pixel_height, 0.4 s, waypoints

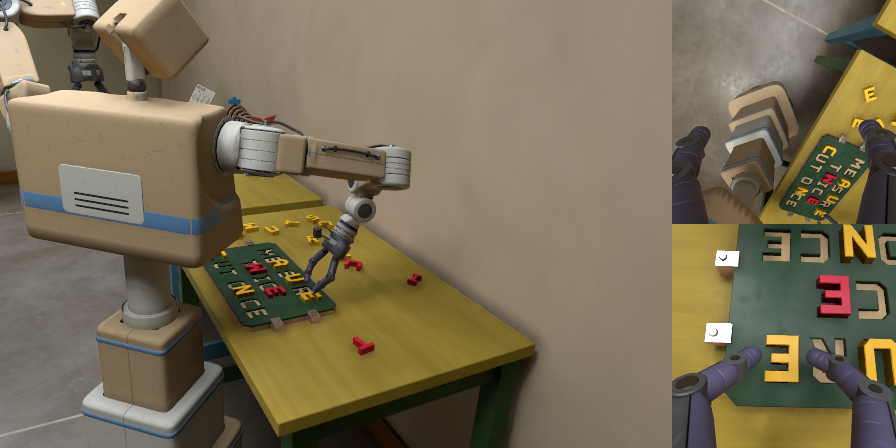R -28 656 1271, -49 83 -26, -46 0 89, 38, tips 0 -28 146, 0 27 146. L -680 298 1541, 0 100 0, 58 0 82, 126, tips 0 75 146, 0 -74 147. Base. Camera 701, 2 36 93, 100 -5 0

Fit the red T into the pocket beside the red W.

R318287046505498492520t500490500i500510500 L091116403 B500499501
